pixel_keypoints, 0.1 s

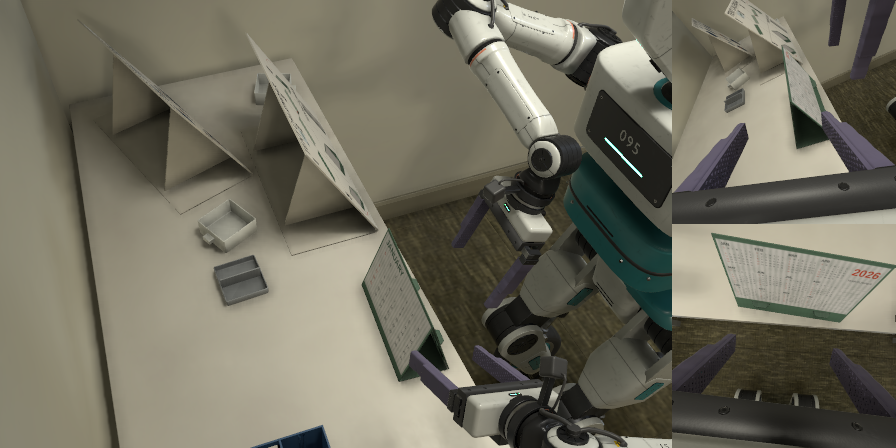R 246 81 1141, -32 70 63, -28 -71 65, 128. L 169 200 969, -38 -26 89, 92 1 39, 100. Camera 1033, 0 -67 -74

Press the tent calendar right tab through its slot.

R671496500656617500621522500 L662758487649693490577702487
